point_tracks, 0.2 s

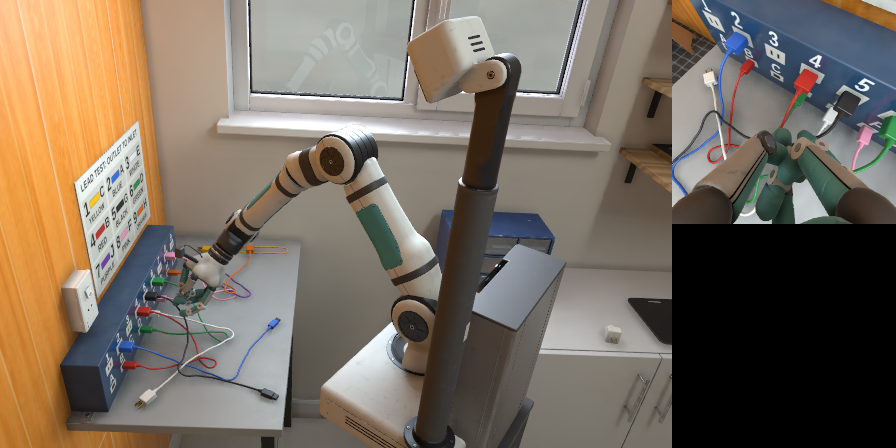R -392 202 1339, -63 78 -2, 12 12 99, 22, tips 0 24 108, -22 9 81, 15 20 147, 4 -8 128, -23 -8 147. Base. Camera 944, 5 -88 -48
0: (208.4, 266.5, 1.341)
1: (174.4, 304.1, 1.318)
2: (181.3, 303.6, 1.360)
3: (0.000, 0.024, 0.108)
4: (-0.022, 0.009, 0.081)
5: (0.015, 0.020, 0.147)
6: (0.004, -0.008, 0.128)
7: (-0.023, -0.008, 0.147)
base: (0.000, 0.000, 0.000)

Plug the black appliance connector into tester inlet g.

0: (212.0, 266.8, 1.340)
1: (182.1, 308.2, 1.302)
2: (186.8, 307.3, 1.350)
3: (0.000, 0.028, 0.099)
4: (-0.020, 0.007, 0.094)
5: (0.014, 0.019, 0.147)
6: (0.008, -0.012, 0.122)
7: (-0.023, -0.008, 0.146)
